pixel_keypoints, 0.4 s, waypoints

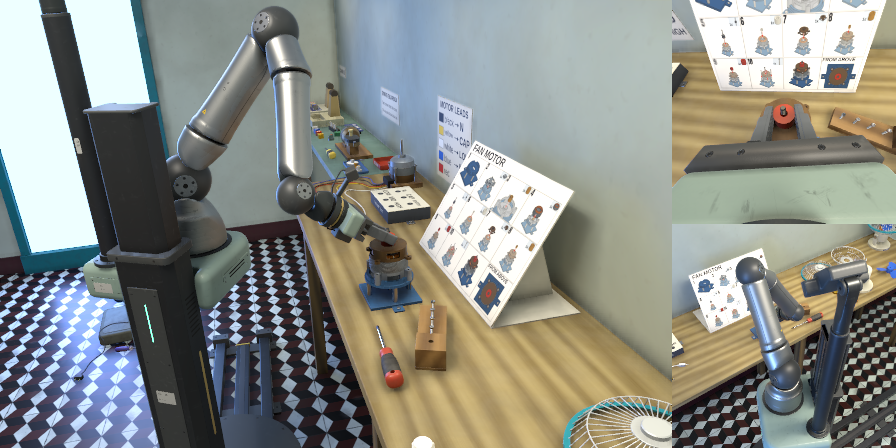R 108 25 1160, 83 36 42, 31 33 -89, 29. Base. Camera 610, -7 -92 -38

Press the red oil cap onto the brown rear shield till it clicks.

R504488502546516499553526506 B500500500
